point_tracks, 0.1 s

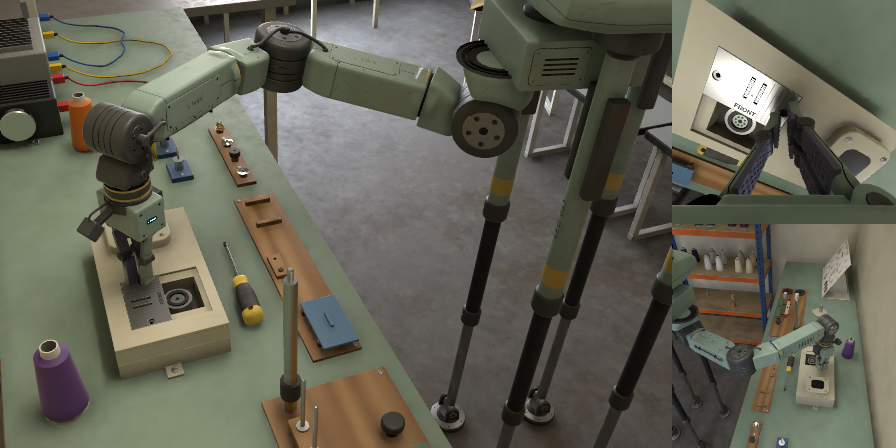R -297 73 1106, -4 79 61, -80 -39 45, 8. Base. Camera 1626, 4 -79 -61
0: (130.6, 207.9, 1.032)
1: (147.3, 274.6, 1.099)
2: (134.9, 266.9, 1.112)
base: (0.000, 0.000, 0.000)

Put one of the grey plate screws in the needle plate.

0: (131.3, 208.9, 1.030)
1: (143.6, 277.5, 1.094)
2: (140.1, 266.2, 1.114)
